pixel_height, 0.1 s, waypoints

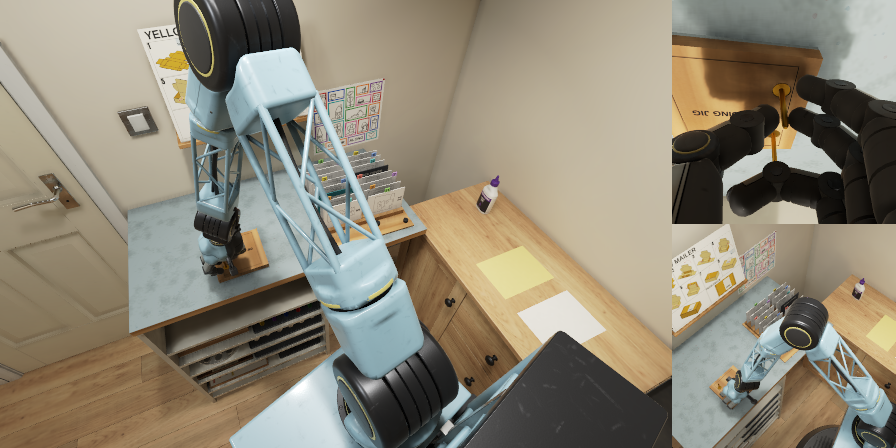R -346 837 584, -25 94 25, -87 -11 -48, 7, tips 0 -16 176, 30 19 178, 0 14 178, -30 -25 119. Camera 906, 0 76 65, 100 0 0

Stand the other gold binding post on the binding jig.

R222258069500500500523t500488500i500500500m500508500r500500500
